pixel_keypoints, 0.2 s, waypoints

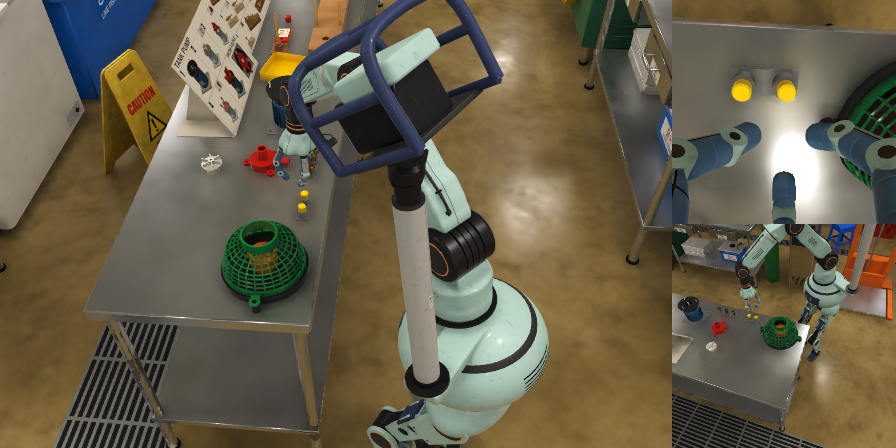R -105 -129 1808, -5 76 65, -55 52 -65, 38, tips 0 -27 147, 23 13 147, -23 14 147. Base. Camera 2169, -5 -69 -72

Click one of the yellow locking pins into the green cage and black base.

R462380517470420521460443519t500500499i500500500m500500500 B500500500
